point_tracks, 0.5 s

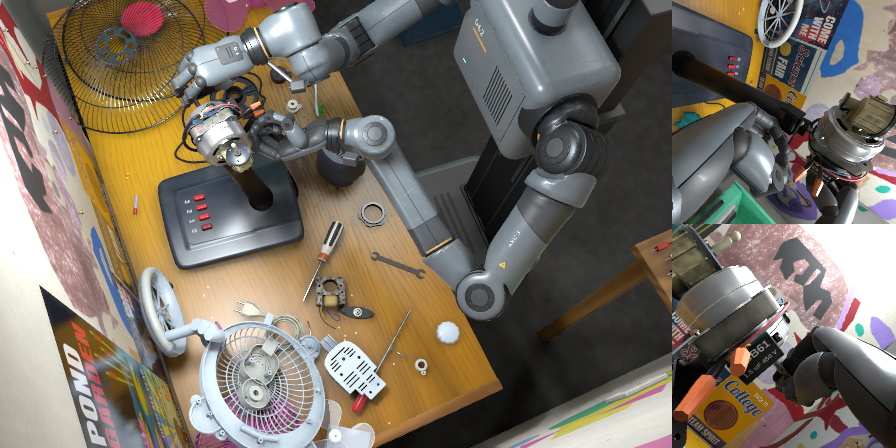R -256 -218 1154, -66 39 64, -63 18 -76, 0, tips 16 43 121, 24 50 124, 6 49 121, -14 43 56. L -147 -182 1185, -80 -47 -37, 59 -51 -63, 0, tips 17 -39 107, 24 -50 109, 6 -44 69, -13 -41 62. Base. Camera 1384, 4 -38 -93
0: (225.8, 59.4, 1.076)
1: (191.9, 96.9, 1.161)
2: (182.7, 97.3, 1.146)
3: (0.016, 0.043, 0.121)
4: (0.024, 0.050, 0.124)
5: (0.006, 0.049, 0.121)
6: (-0.014, 0.043, 0.056)
10: (307.3, 155.1, 1.230)
11: (255.3, 117.6, 1.179)
12: (249.5, 124.4, 1.192)
13: (0.017, -0.039, 0.107)
14: (0.024, -0.050, 0.109)
15: (0.006, -0.044, 0.069)
16: (-0.013, -0.041, 0.062)
base: (0.000, 0.000, 0.000)

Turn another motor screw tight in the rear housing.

0: (226.4, 58.1, 1.074)
1: (192.4, 95.7, 1.158)
2: (183.1, 96.1, 1.143)
3: (0.022, 0.071, 0.106)
4: (0.023, 0.032, 0.115)
5: (0.006, 0.041, 0.116)
6: (-0.013, 0.043, 0.057)
10: (308.7, 169.4, 1.187)
11: (253.6, 128.6, 1.157)
12: (248.7, 136.5, 1.175)
13: (0.017, -0.032, 0.107)
14: (0.025, -0.060, 0.109)
15: (0.006, -0.044, 0.074)
16: (-0.013, -0.040, 0.067)
